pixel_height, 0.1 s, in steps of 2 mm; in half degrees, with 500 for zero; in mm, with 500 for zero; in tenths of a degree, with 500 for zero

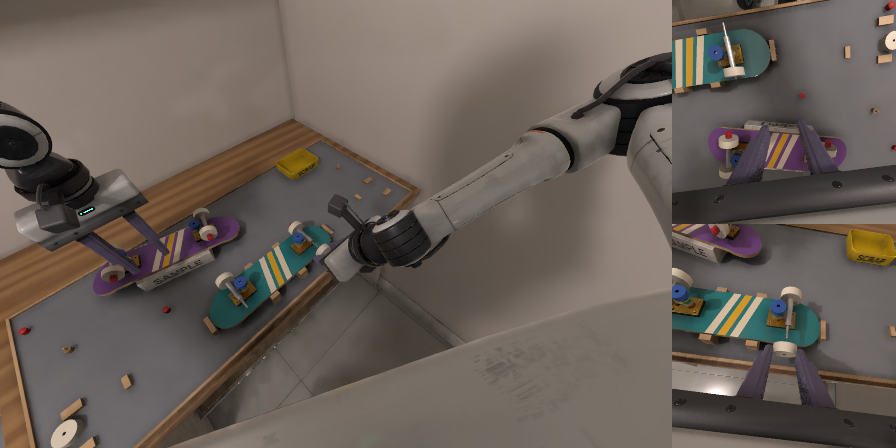R -21 477 287, -41 82 40, 69 0 72, 35. L -361 403 236, 0 100 0, -69 0 -72, 44. Base. Camera 1348, 0 79 62, 100 0 0

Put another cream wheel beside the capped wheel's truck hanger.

R326253436500500500490 L146256473 B500500500
